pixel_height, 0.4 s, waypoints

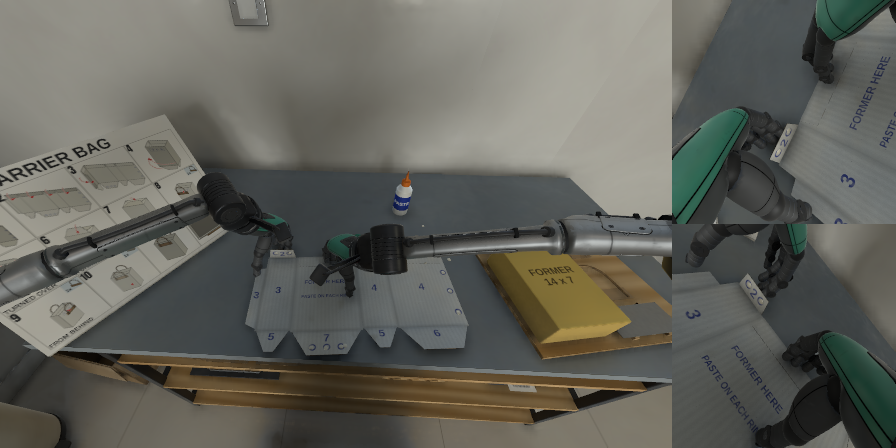R 6 478 326, -5 100 1, -46 -3 89, 84, tips 15 -3 124, 21 96 125, 4 96 125, -13 97 121, -27 95 107. L -143 455 352, -17 97 -15, -46 -21 -86, 80, tips 15 1 125, 20 -95 125, 4 -94 125, -12 -95 121, -27 -96 107. Base. Head 0 34. Camera 494, 0 70 71, 100 0 0

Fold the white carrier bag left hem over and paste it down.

R338275008498500500498t502503501i500500500m500502500r500500500l500502499 L272265035500487500499t500500500i501500500m500500500r500500500l500500500
